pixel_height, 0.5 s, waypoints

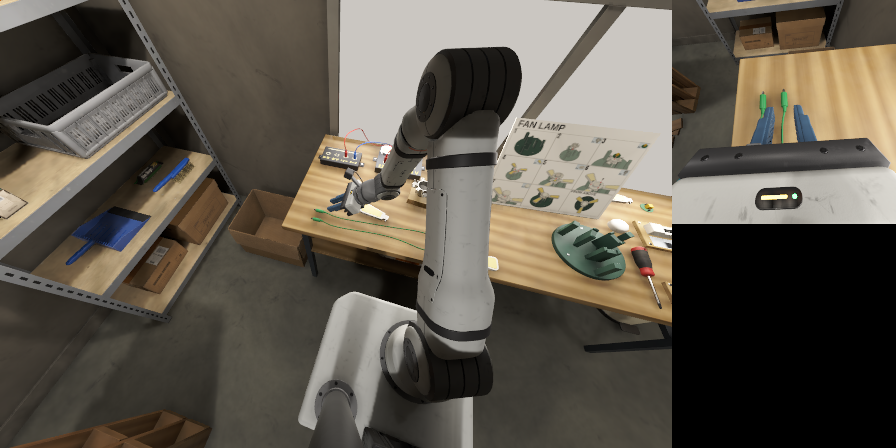R -12 646 488, -72 66 19, 26 1 96, 26. Base. Camera 707, 0 85 53, 100 0 0

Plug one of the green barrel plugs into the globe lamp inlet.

R321209017500501500500 B500500500
